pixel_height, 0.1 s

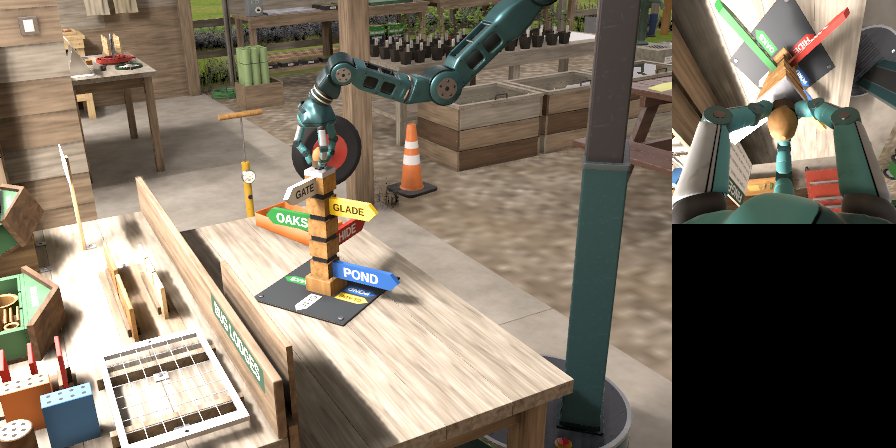R -68 514 1720, 0 100 0, 97 0 -25, 29, tips 0 -24 151, 19 11 151, -19 11 151. Base. Camera 892, -2 38 93, 100 5 0

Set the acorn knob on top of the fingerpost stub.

R318158378501546500485t500530482i470478478m531477477 B500500500
